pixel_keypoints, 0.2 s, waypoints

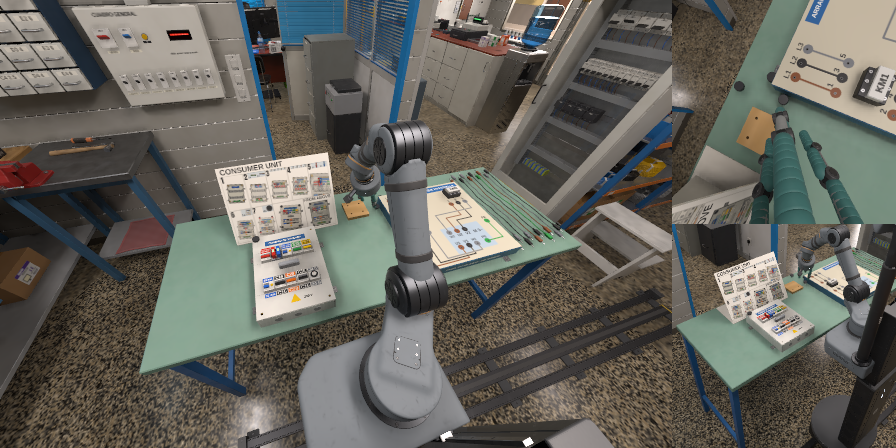R 140 -104 939, 23 27 94, 97 1 -24, 50. Base. Camera 737, 0 -68 -73

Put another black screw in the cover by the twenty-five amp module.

R533436543527455538544452540 B500500500
